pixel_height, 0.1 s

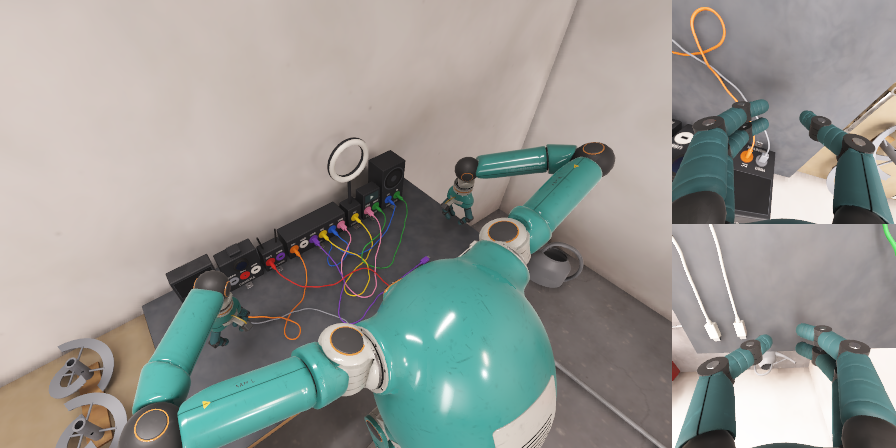R 366 891 868, 6 99 12, -61 -5 79, 25, tips 0 -22 145, 12 21 147, -12 21 146. L -325 851 439, -11 99 6, -52 0 -86, 34, tips 0 26 145, 12 -25 146, -12 -25 146. Base. Camera 994, -4 72 69, 100 6 0

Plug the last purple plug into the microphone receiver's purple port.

R455217103500500500501t500500500i500499499m500500500 L231332142500500500499t500499500i500500500m500500500 B499503500
